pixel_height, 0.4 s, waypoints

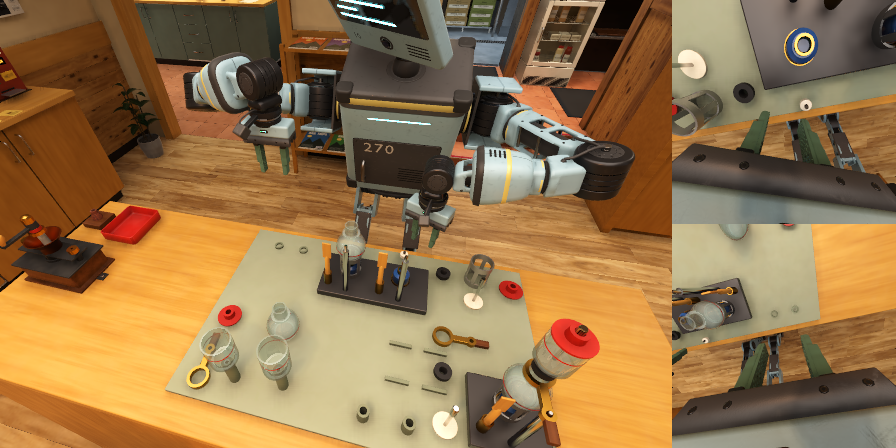R -155 437 677, 1 100 -1, -97 1 23, 47. L 231 635 623, 0 100 -1, -78 1 62, 41. Base. Camera 750, -1 68 73, 100 1 0

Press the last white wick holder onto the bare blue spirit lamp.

R258168296500500500500 L407244071500511500500 B500500500
